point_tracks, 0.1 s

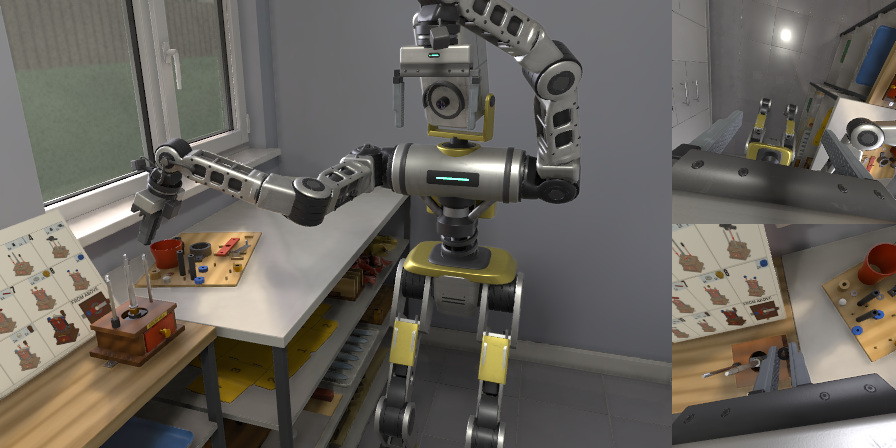R -419 25 1184, -42 79 44, 33 -32 89, 15. L 166 -173 899, 3 94 33, -93 -10 35, 110. Base. Camera 624, -3 -94 -33
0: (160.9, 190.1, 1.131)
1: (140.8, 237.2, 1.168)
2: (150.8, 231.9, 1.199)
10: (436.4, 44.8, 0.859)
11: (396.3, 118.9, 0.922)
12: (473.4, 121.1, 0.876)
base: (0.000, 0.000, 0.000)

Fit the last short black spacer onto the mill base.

0: (162.6, 189.1, 1.091)
1: (144.8, 236.6, 1.137)
2: (151.1, 233.4, 1.154)
10: (436.4, 44.7, 0.860)
11: (396.3, 118.8, 0.922)
12: (473.4, 121.0, 0.876)
